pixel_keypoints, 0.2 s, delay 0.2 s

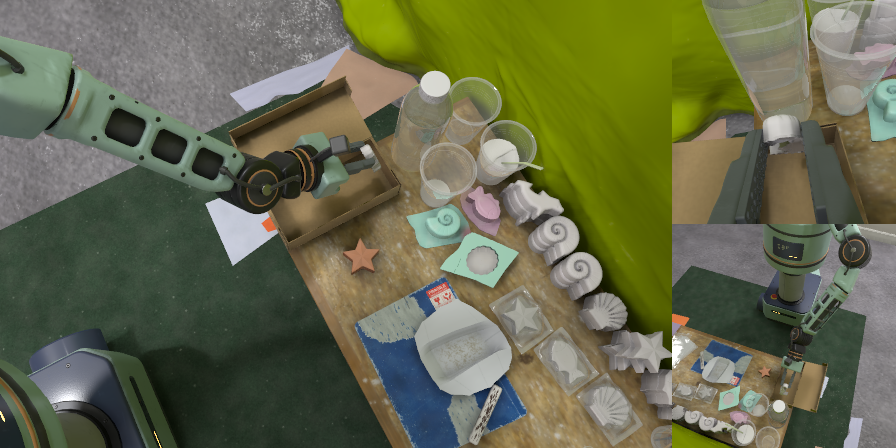R 55 -115 849, 76 -25 60, 48 84 -25, 23. Camera 903, 0 -29 -96

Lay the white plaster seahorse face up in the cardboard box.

R476418516527382512539410514
